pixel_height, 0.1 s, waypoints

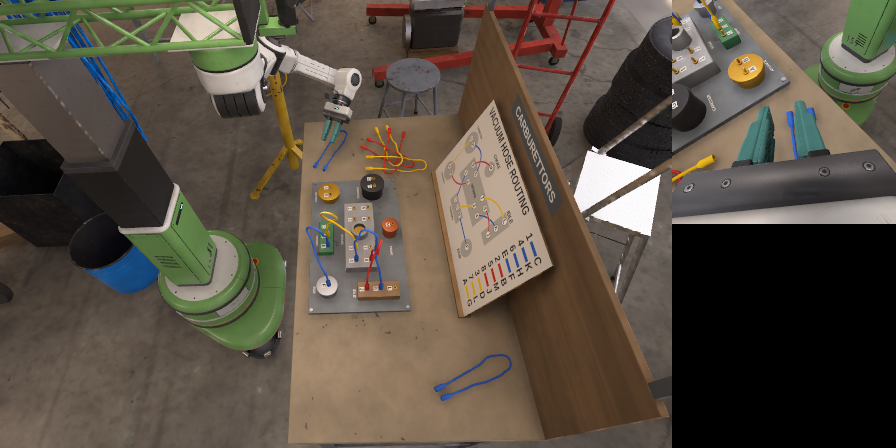R -93 1009 1038, -36 55 -75, -90 0 43, 26. Base. Camera 1125, -5 84 55, 100 7 0

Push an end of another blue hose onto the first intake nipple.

R328147068500501498504 B500500500
